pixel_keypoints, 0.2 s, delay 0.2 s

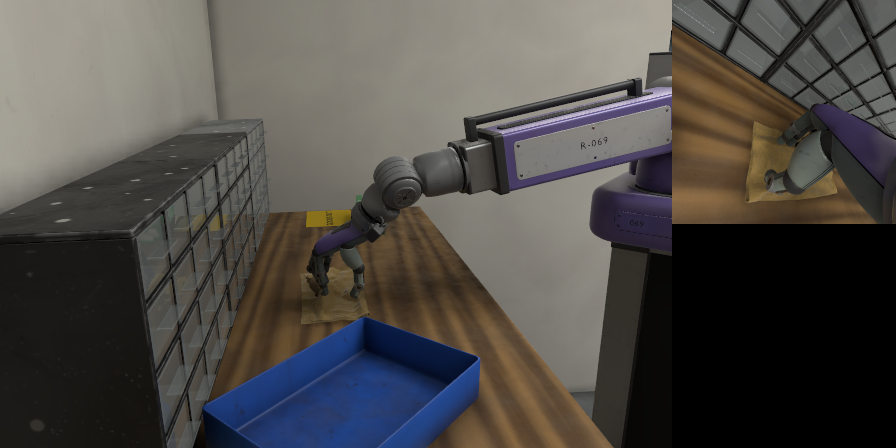R 0 116 933, 6 92 38, -94 -8 33, 43, tips 15 14 122, 21 68 123, 4 76 123, -12 79 119, -28 84 106. Camera 423, -3 -96 -28

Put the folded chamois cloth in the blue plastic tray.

R492502508508599499487589508t500509500i500500500m500493500r500490500l501488502
